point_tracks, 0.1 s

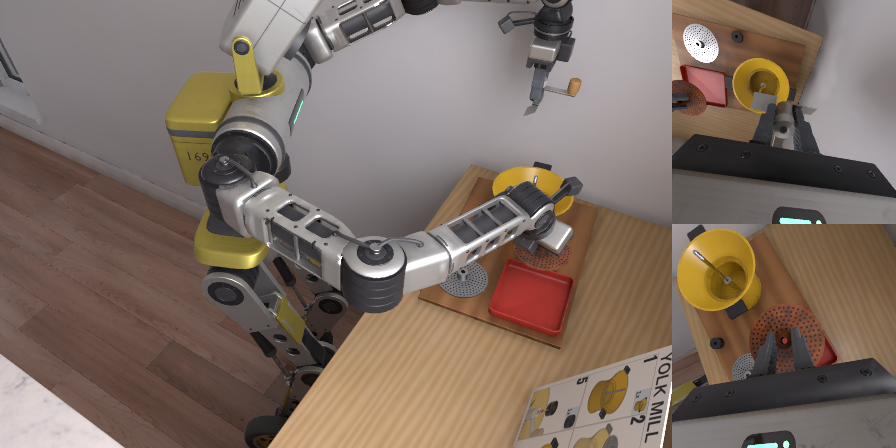R 391 35 1054, 43 30 85, 70 48 -53, 20. L 412 -274 1139, 6 70 71, 48 -64 60, 24. Base. Camera 955, -6 -70 -71
0: (534.1, 222.0, 0.952)
1: (533.0, 236.1, 1.064)
2: (552.2, 246.7, 1.043)
10: (549.7, 32.8, 1.055)
11: (539.9, 83.1, 1.153)
12: (534.2, 93.9, 1.126)
base: (0.000, 0.000, 0.000)

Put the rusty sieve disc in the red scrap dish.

0: (529.6, 246.9, 0.971)
1: (533.7, 261.0, 1.078)
2: (543.0, 266.4, 1.068)
10: (549.7, 32.7, 1.055)
11: (538.5, 85.9, 1.146)
12: (535.8, 90.8, 1.133)
